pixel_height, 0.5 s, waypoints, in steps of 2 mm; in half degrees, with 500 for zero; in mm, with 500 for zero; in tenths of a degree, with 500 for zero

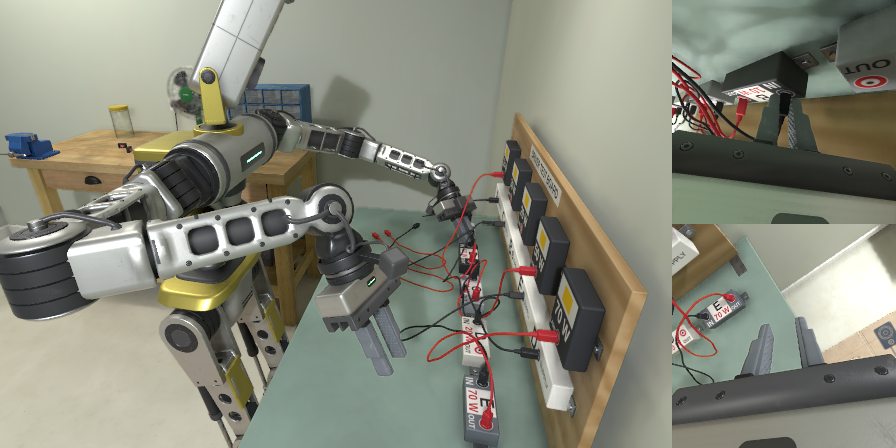R 59 391 403, 38 88 -27, -57 0 -82, 27. L 366 571 1046, 32 69 -65, 90 0 44, 12. Base. Camera 1474, -1 44 90, 100 3 0

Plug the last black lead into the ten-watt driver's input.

R389356542 L468238451499500499512 B500500500
